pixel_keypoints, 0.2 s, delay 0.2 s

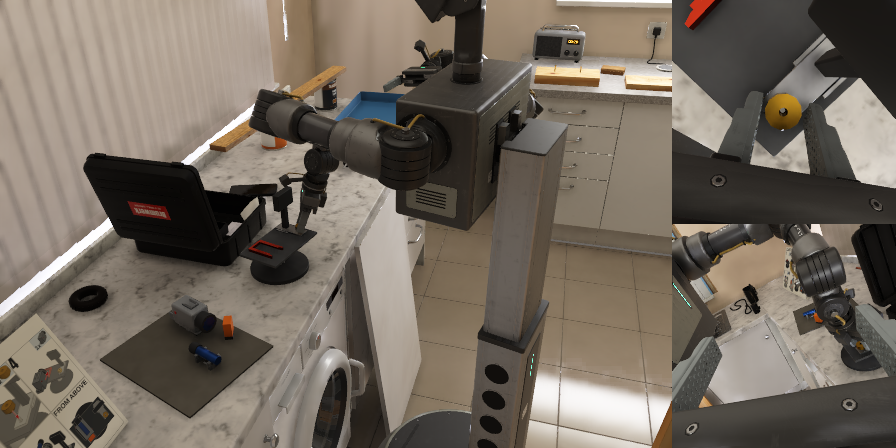R 192 -386 1756, -64 47 -61, -74 -15 66, 110. L -101 2 1772, -30 83 47, -3 -50 86, 35. Base. Camera 1927, -5 -86 -51

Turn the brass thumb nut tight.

R590275500585296500548295500 L476446499464494496463505502 B500500500
